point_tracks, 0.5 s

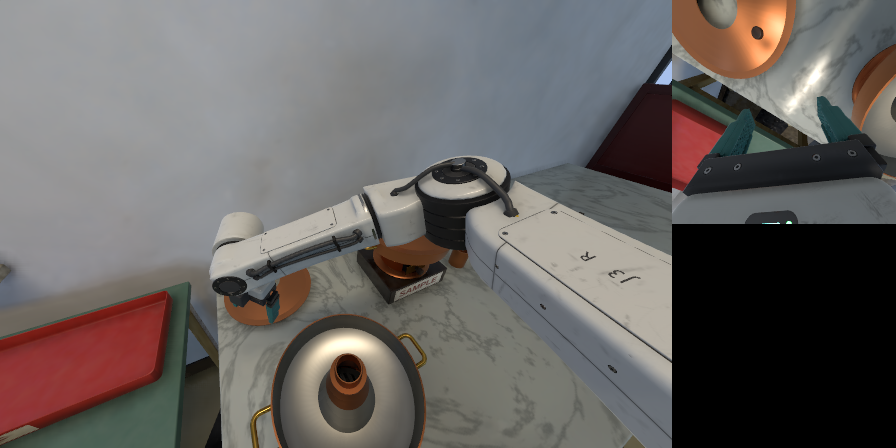R -191 198 533, -11 77 63, 93 31 -22, 88. Base. Camera 661, 0 -80 -60
0: (247.7, 274.6, 0.457)
1: (235.7, 297.6, 0.544)
2: (274.3, 315.3, 0.521)
base: (0.000, 0.000, 0.000)

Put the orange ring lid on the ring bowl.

0: (265.4, 277.0, 0.547)
1: (262.9, 282.0, 0.663)
2: (277.5, 314.3, 0.608)
